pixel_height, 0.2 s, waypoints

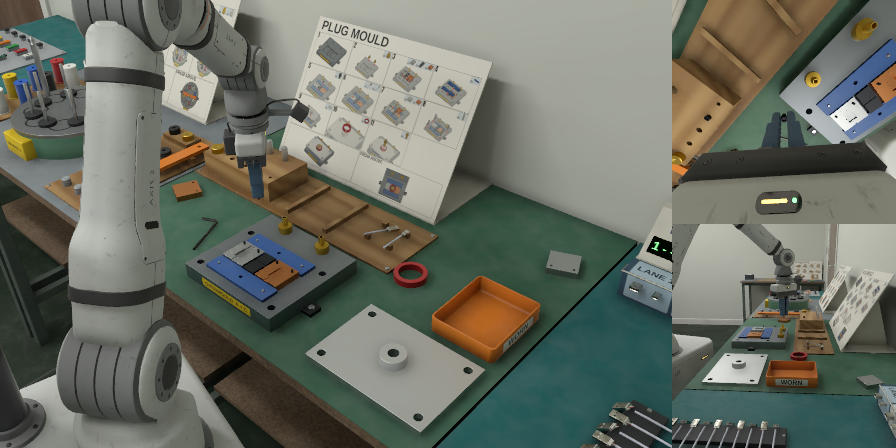R -164 639 1061, 0 100 0, 8 0 -100, 9. Camera 729, -2 56 83, 100 4 0

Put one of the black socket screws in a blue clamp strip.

R250208089499455500491
